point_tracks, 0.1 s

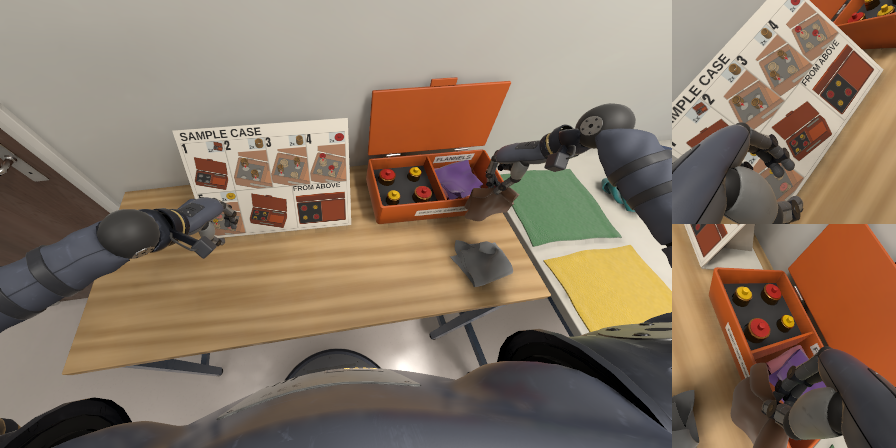R 403 -94 653, 11 63 77, -65 -54 53, 0, tips 27 42 124, 24 57 126, 7 47 122, -10 43 56, -22 42 51. L -255 19 605, 2 46 89, -30 85 -43, 28, tips 15 -25 124, 23 -68 126, 6 -69 125, -10 -40 66, -22 -39 59. Base. Head -8 58. Camera 1526, 0 -53 -85
0: (517.6, 143.8, 0.561)
1: (500.8, 187.1, 0.648)
2: (493.0, 183.4, 0.659)
3: (0.027, 0.042, 0.124)
4: (0.024, 0.057, 0.126)
5: (0.007, 0.047, 0.122)
6: (-0.010, 0.043, 0.056)
7: (-0.022, 0.042, 0.051)
10: (199.1, 203.9, 0.498)
11: (219.2, 240.3, 0.595)
12: (229.2, 222.2, 0.615)
13: (0.015, -0.025, 0.124)
14: (0.023, -0.068, 0.126)
15: (0.006, -0.069, 0.125)
16: (-0.010, -0.040, 0.066)
17: (-0.022, -0.039, 0.059)
base: (0.000, 0.000, 0.000)
head: (-0.139, 1.013)

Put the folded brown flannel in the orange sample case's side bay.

0: (509.3, 137.9, 0.576)
1: (496.2, 181.3, 0.661)
2: (488.3, 178.1, 0.672)
3: (0.020, 0.071, 0.110)
4: (0.020, 0.038, 0.118)
5: (0.005, 0.039, 0.118)
6: (-0.010, 0.043, 0.057)
10: (198.9, 203.9, 0.499)
11: (219.1, 240.3, 0.595)
12: (229.1, 222.2, 0.616)
14: (0.023, -0.068, 0.125)
15: (0.006, -0.068, 0.125)
16: (-0.010, -0.041, 0.066)
17: (-0.021, -0.039, 0.059)
